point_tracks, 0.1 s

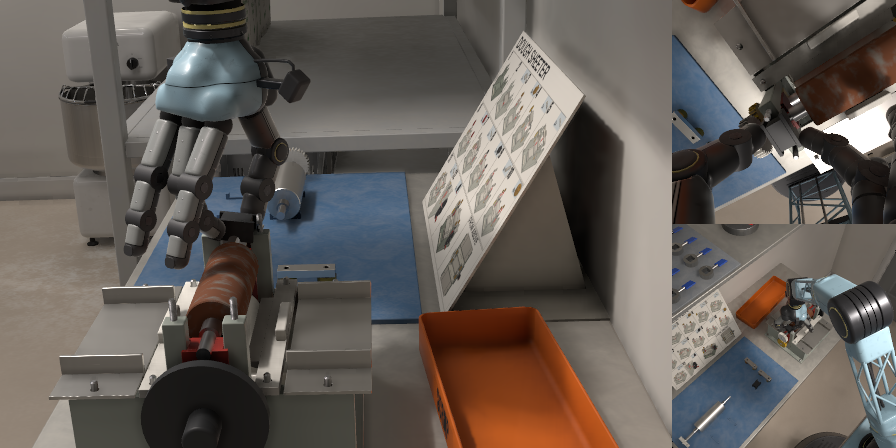R -104 -12 970, 5 93 35, -61 31 -73, 32, tips 0 -30 175, 30 103 172, 0 25 177, -30 100 175. Camera 503, -4 -94 -35
0: (220.2, 93.9, 0.928)
1: (248.4, 203.9, 0.989)
2: (212.8, 219.3, 0.952)
3: (0.000, -0.030, 0.175)
4: (0.030, 0.103, 0.172)
5: (0.000, 0.025, 0.177)
6: (-0.030, 0.100, 0.175)

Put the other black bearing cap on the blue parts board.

0: (220.6, 93.8, 0.929)
1: (240.5, 205.0, 0.988)
2: (223.0, 217.8, 0.955)
3: (0.000, -0.025, 0.174)
4: (0.030, 0.099, 0.174)
5: (0.000, 0.017, 0.175)
6: (-0.030, 0.099, 0.175)
